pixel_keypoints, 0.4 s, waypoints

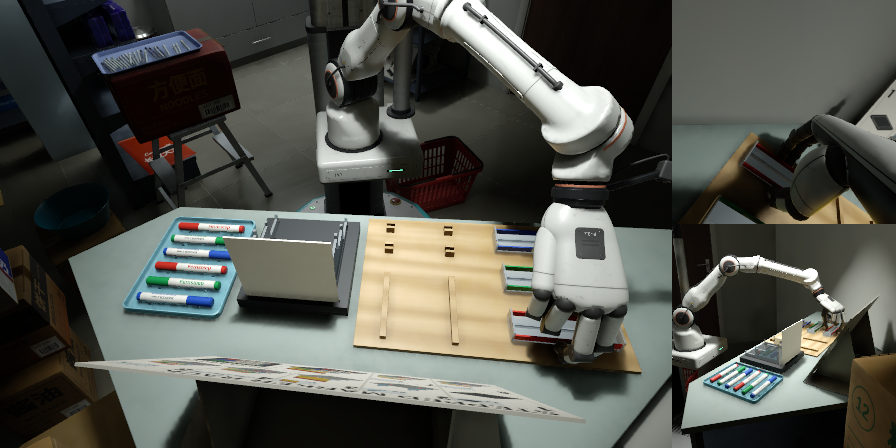R 345 153 625, 7 72 69, -14 69 -71, 43, tips 22 35 177, 34 99 178, 9 99 178, -14 57 92, -30 56 83. Base. Camera 593, -7 -72 -69

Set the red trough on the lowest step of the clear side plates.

R754545478721607473729647490t500509498i500495499m500494499r500501494l501501495 B500500500
